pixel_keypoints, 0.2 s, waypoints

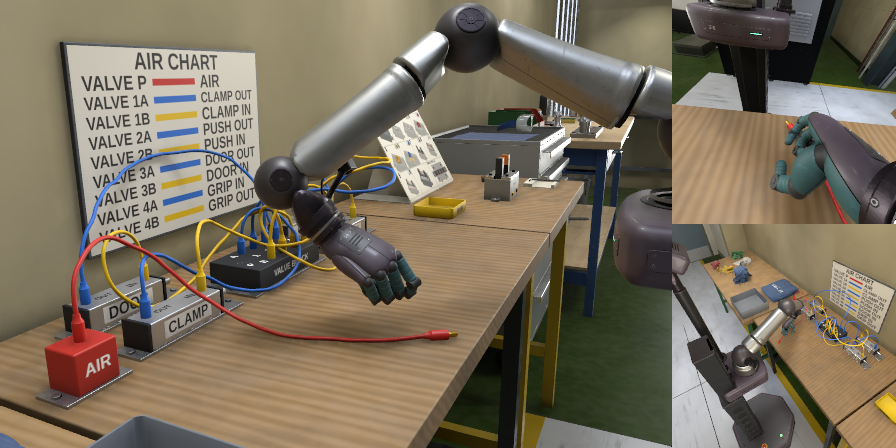R 85 106 895, 35 76 55, 73 15 -67, 14, tips 17 26 106, 17 68 107, 6 43 74, -10 40 66, -22 39 59. Base. Camera 366, -2 -97 -24

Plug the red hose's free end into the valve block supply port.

R531516495552602492570613484t499499501i500500500m499500500r500500500l500500500 B500500500
